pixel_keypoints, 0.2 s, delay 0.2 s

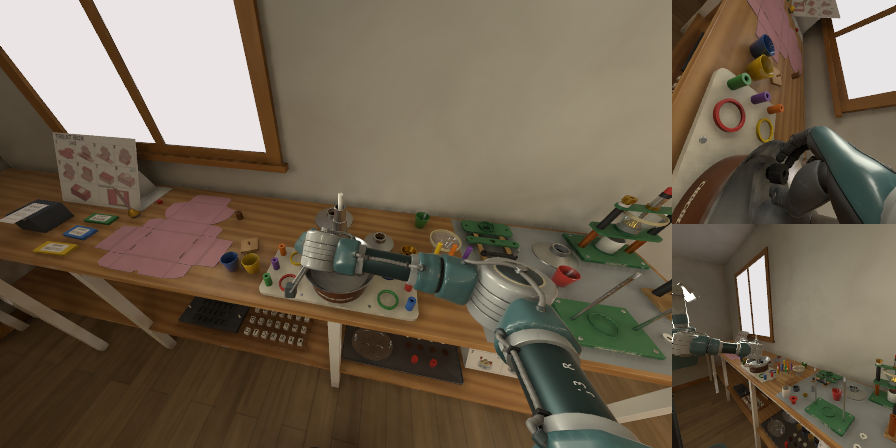R -50 97 658, 34 40 85, -74 -44 50, 30, tips 15 24 124, 24 69 125, 6 70 125, -10 40 66, -22 39 60. Base. Camera 606, 0 -75 -66

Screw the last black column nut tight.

R463529501487553504477543498t500504500i500496500m501496500r500500499l500500500 B500500500
